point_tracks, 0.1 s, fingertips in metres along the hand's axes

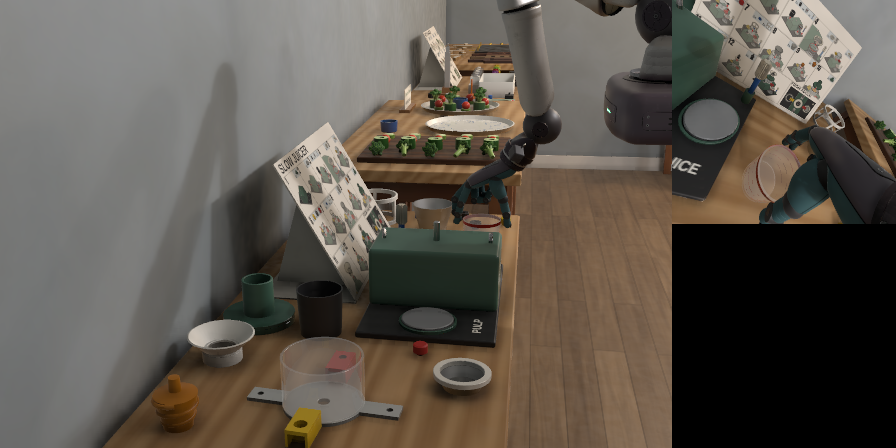R 313 -10 1714, 3 95 31, -91 -10 41, 93, tips 15 -7 124, 24 101 126, 7 101 125, -10 40 66, -21 39 59. Base. Camera 603, -3 -95 -30
0: (482.8, 163.8, 1.677)
1: (507.5, 221.1, 1.691)
2: (455.7, 215.8, 1.737)
3 thumb: (0.015, -0.007, 0.124)
4 index: (0.024, 0.101, 0.126)
5 middle: (0.007, 0.101, 0.125)
6 ring: (-0.010, 0.040, 0.066)
7 little: (-0.021, 0.039, 0.059)
base: (0.000, 0.000, 0.000)

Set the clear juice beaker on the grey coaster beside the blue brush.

0: (482.5, 167.8, 1.680)
1: (507.1, 225.0, 1.695)
2: (455.4, 219.5, 1.741)
3 thumb: (0.015, -0.006, 0.124)
4 index: (0.024, 0.100, 0.126)
6 ring: (-0.010, 0.041, 0.066)
